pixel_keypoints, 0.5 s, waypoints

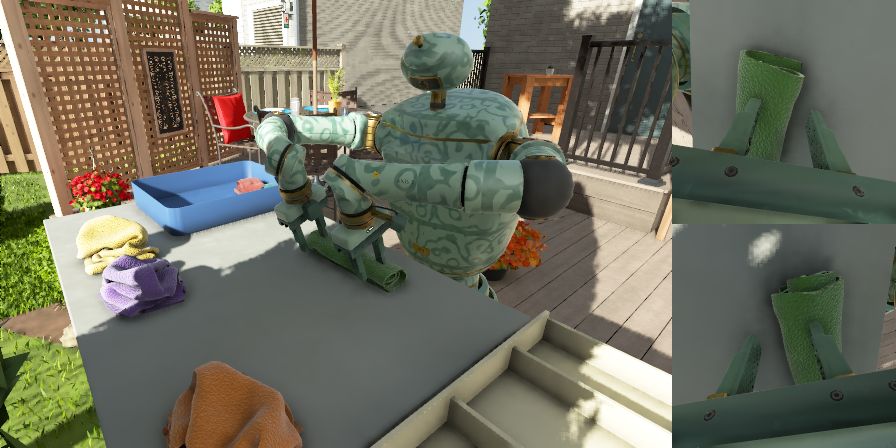R -52 36 898, 24 79 57, 69 -55 47, 50. L 71 85 788, 23 78 59, -71 55 -45, 47. Base. Camera 1232, 1 -92 -39

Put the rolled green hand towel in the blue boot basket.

R468434495461517474486498489 L529464492518558468543534486 B500500500
